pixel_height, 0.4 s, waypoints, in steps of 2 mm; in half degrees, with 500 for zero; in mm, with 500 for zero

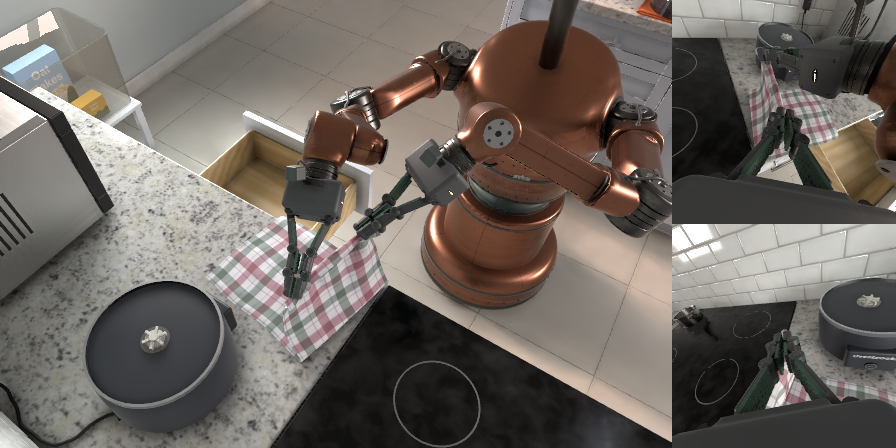R -75 725 431, -21 41 -89, -97 0 23, 2. L 47 722 549, -76 57 -31, -38 0 93, 2. Camera 1817, -1 79 61, 100 1 0

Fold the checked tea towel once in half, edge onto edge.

R263282515512504497503 L332226516501504498503
